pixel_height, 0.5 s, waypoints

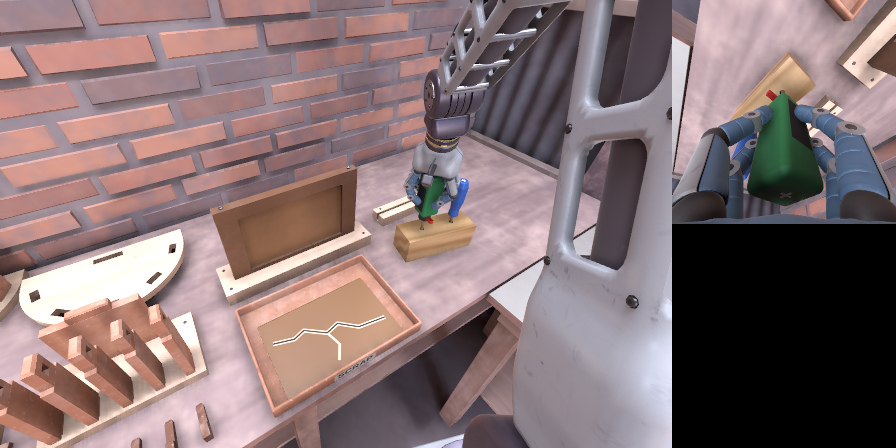R 211 410 562, 9 98 20, -91 0 42, 22, tips 19 -19 146, 18 19 146, -18 17 146, -18 -18 146. Base. Head -12 41. Camera 581, 0 66 75, 100 0 0

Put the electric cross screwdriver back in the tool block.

R427199162500500500502t500499500i500501500m500502500r500498500 E501500
